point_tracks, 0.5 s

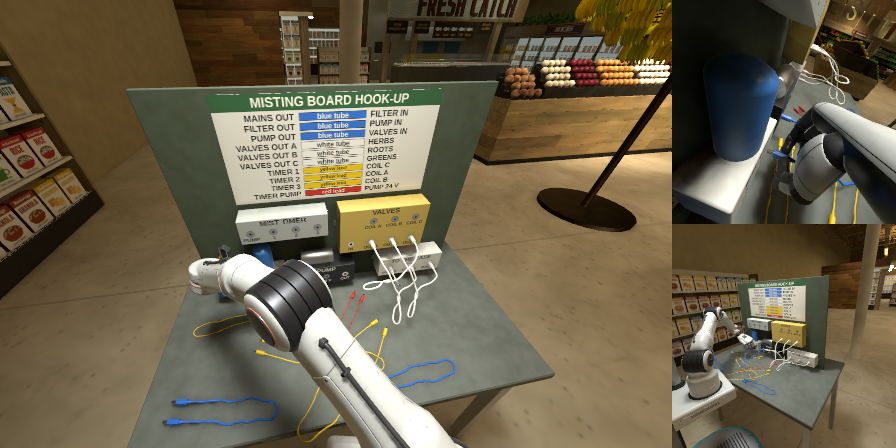R -209 249 889, 3 58 81, 98 -16 8, 0, tips 24 52 154, 26 79 156, 9 64 89, -14 61 80, -32 59 73. Base. Camera 1584, 0 -81 -59
0: (269.3, 278.6, 0.791)
1: (274.6, 292.2, 0.888)
2: (280.2, 291.1, 0.890)
3: (0.024, 0.052, 0.154)
4: (0.026, 0.079, 0.156)
5: (0.009, 0.064, 0.089)
6: (-0.014, 0.061, 0.080)
7: (-0.032, 0.059, 0.073)
base: (0.000, 0.000, 0.000)

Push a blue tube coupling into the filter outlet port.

0: (269.3, 279.9, 0.788)
1: (274.2, 291.1, 0.889)
2: (279.7, 289.8, 0.892)
3: (0.028, 0.073, 0.143)
4: (0.030, 0.060, 0.144)
5: (0.009, 0.063, 0.090)
7: (-0.031, 0.059, 0.073)
